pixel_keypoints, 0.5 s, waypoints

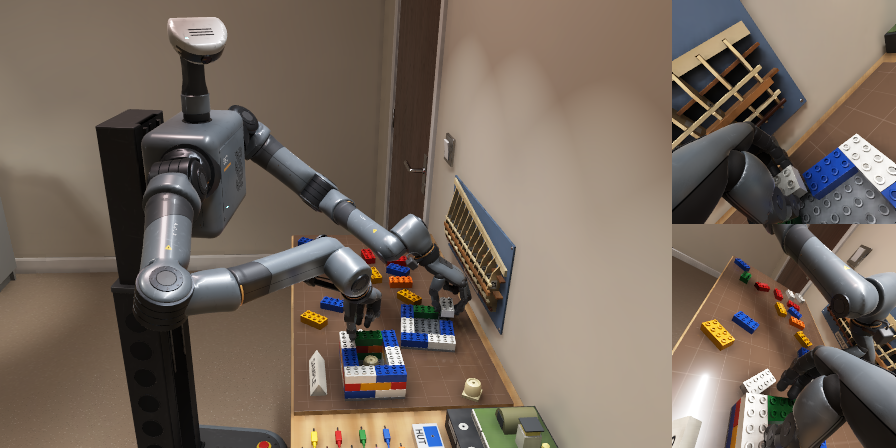R 49 231 1279, -2 92 40, 41 -36 84, 42, tips 17 18 124, 26 76 125, 6 77 125, -13 40 67. L 281 210 1429, -1 92 39, -99 -5 9, 28, tips 16 -24 123, 26 -69 124, 6 -69 124, -13 -41 58. Base. Camera 825, 2 -92 -40

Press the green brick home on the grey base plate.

R523582500t500500500i500500500r500500500 L613562503602625503616625504t501493499i500503499m500503499r500500500 B500500500
